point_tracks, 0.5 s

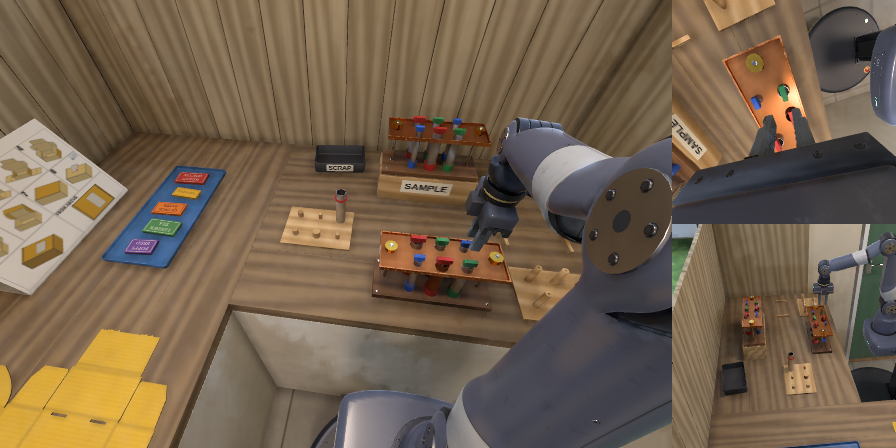R 288 31 605, -1 67 74, -19 73 -66, 26. Base. Camera 702, 0 -67 -74
0: (498.7, 194.9, 0.515)
1: (472.9, 229.8, 0.620)
2: (475.6, 246.6, 0.589)
base: (0.000, 0.000, 0.000)

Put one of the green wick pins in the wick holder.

0: (506.6, 202.2, 0.526)
1: (479.5, 234.9, 0.630)
2: (483.5, 251.9, 0.600)
